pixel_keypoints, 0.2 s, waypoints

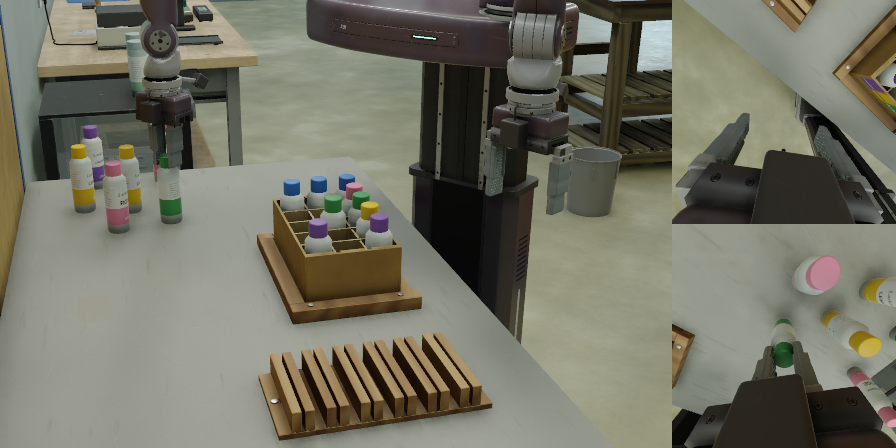R -313 -121 1653, 0 93 37, -86 -19 47, 27. L 265 -41 1255, 0 93 37, -68 -27 68, 94. Base. Camera 625, 0 -93 -37

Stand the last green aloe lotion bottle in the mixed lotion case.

R327304500335401504327398496 L692331500 B500500500
